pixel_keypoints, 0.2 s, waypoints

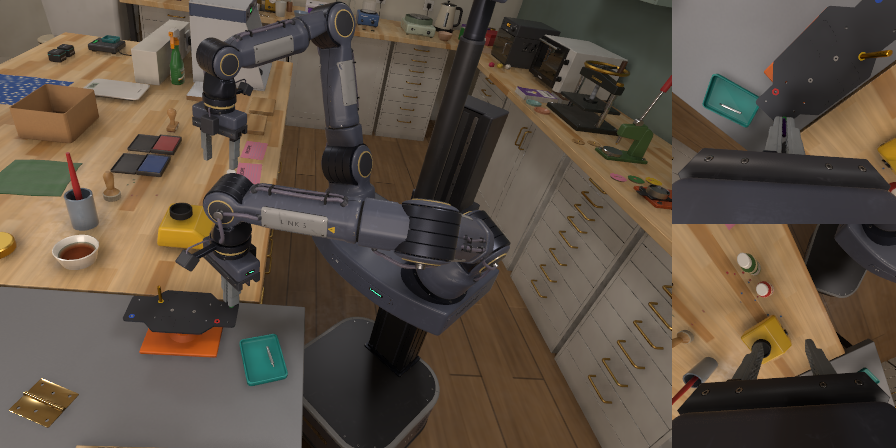R -265 -149 973, -14 80 58, 91 34 -25, 60. L -200 140 810, -14 80 58, -71 -49 51, 5. Camera 702, 14 -80 -59

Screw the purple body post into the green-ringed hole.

R384327499370394499400410500 L395535499391598505399616493
